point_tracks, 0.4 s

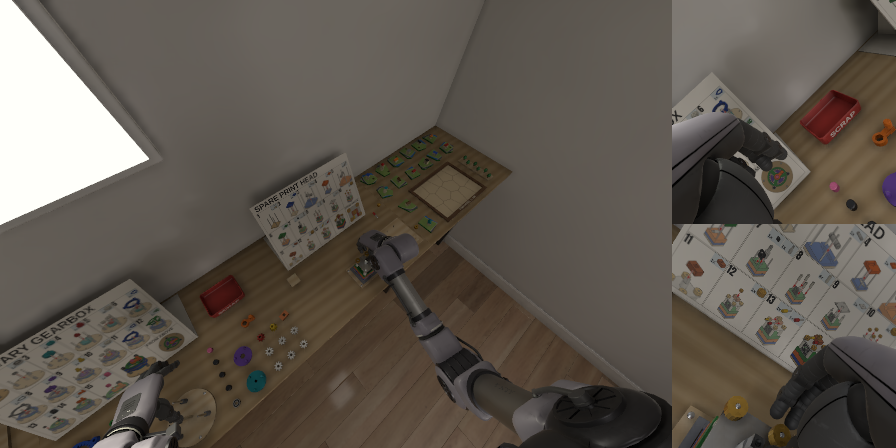R 112 108 884, 0 53 85, -59 -69 43, 22, tips 15 28 125, 22 65 126, 5 65 125, -11 40 66, -27 38 59. L -380 394 568, 0 53 85, 47 75 -47, 96, tips 15 12 123, 26 -105 124, 5 -106 125, -16 -106 122, -40 -102 103. Base. Head -28 58. Camera 910, 0 -53 -85
0: (369.5, 236.8, 0.782)
1: (369.1, 256.8, 0.875)
2: (361.8, 248.3, 0.893)
3: (0.015, 0.028, 0.125)
4: (0.022, 0.065, 0.126)
5: (0.005, 0.065, 0.125)
6: (-0.011, 0.040, 0.066)
7: (-0.027, 0.038, 0.059)
10: (138.1, 394.2, 0.466)
11: (177.4, 418.3, 0.540)
12: (169.8, 365.2, 0.595)
13: (0.015, 0.012, 0.123)
14: (0.026, -0.105, 0.124)
15: (0.005, -0.106, 0.125)
16: (-0.016, -0.106, 0.122)
17: (-0.040, -0.102, 0.103)
base: (0.000, 0.000, 0.000)
head: (-0.488, 1.012)

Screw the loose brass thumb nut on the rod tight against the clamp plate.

0: (370.4, 235.6, 0.782)
1: (372.1, 252.2, 0.882)
2: (360.6, 251.3, 0.884)
3: (0.015, 0.029, 0.125)
6: (-0.012, 0.040, 0.066)
10: (138.5, 393.9, 0.466)
11: (177.8, 418.0, 0.541)
12: (170.1, 365.0, 0.595)
